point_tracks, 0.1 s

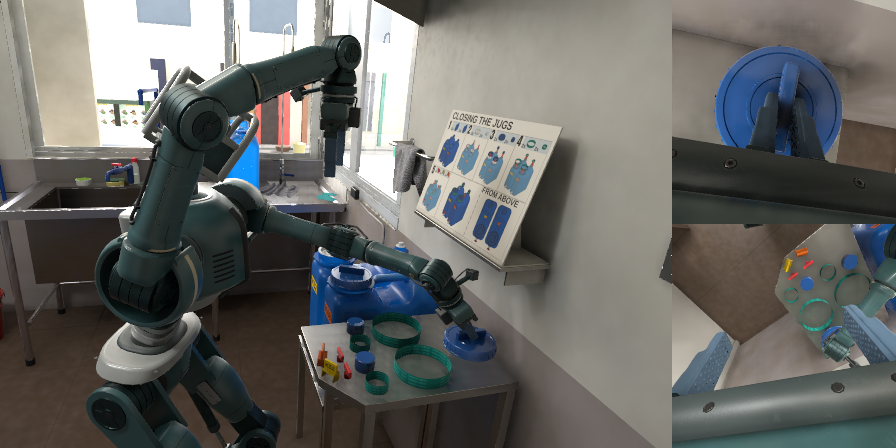R -3 -118 871, -6 95 32, 14 -31 94, 110. L 342 276 1109, 52 75 41, 25 32 -91, 13. Base. Camera 1482, 6 -95 -32
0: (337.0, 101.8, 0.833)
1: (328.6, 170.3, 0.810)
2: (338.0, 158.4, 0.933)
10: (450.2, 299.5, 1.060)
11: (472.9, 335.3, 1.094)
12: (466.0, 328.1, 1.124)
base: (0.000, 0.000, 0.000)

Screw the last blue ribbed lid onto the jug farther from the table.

0: (337.0, 101.8, 0.833)
1: (328.5, 170.3, 0.810)
2: (337.9, 158.4, 0.933)
10: (435.9, 296.1, 1.051)
11: (457.8, 330.9, 1.092)
12: (453.8, 326.5, 1.110)
